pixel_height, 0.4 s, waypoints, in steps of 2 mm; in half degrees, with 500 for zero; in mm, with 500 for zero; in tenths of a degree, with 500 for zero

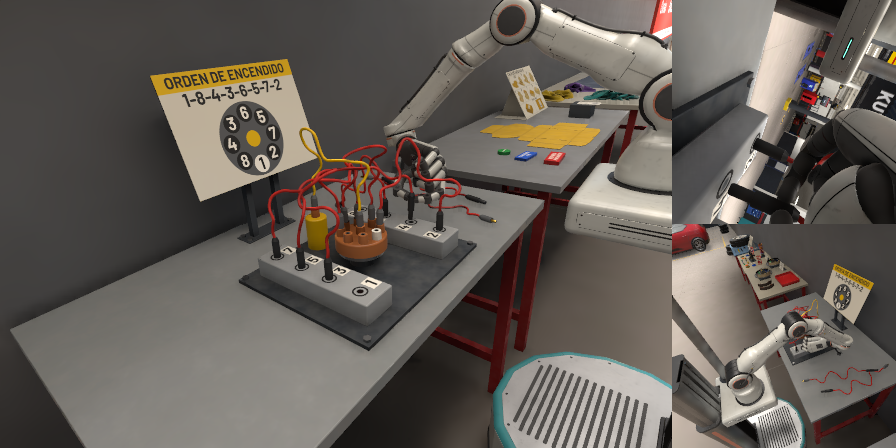R 161 381 928, -50 32 -81, 85 3 -52, 1, tips 25 50 155, 27 80 157, 9 64 89, -14 61 79, -31 59 72. Base. Camera 1328, -3 43 90, 100 7 0

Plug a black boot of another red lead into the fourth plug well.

R410202468500500500499t501514493i501487493m500500500r500500501l501500500
